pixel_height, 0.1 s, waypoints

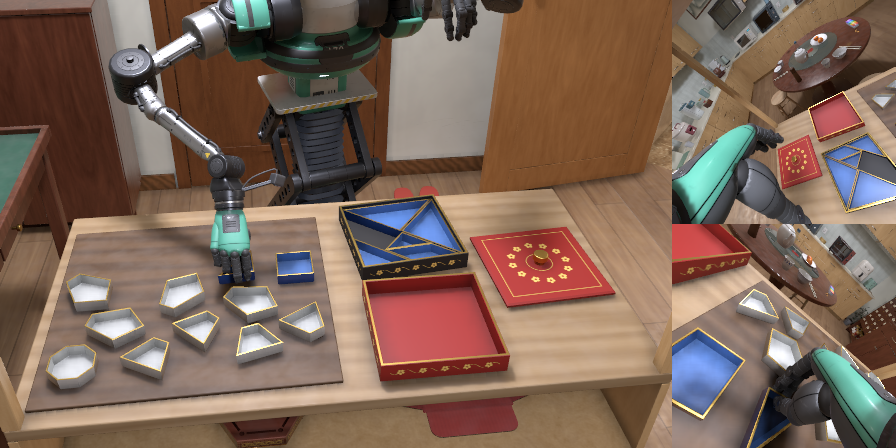R -195 930 1110, 0 100 0, 13 0 -99, 0, tips 15 40 124, 24 52 126, 6 53 125, -10 40 61, -21 40 55. L 202 491 1351, 0 100 0, -36 0 93, 96, tips 15 12 123, 21 -106 124, 4 -106 125, -13 -107 122, -28 -104 102. Base. Camera 965, 0 59 81, 100 0 0

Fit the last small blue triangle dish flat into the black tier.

R245256080501501499500t502520492i497489496m499492496r500501496l500501497 L438023475500500500500 B500499501
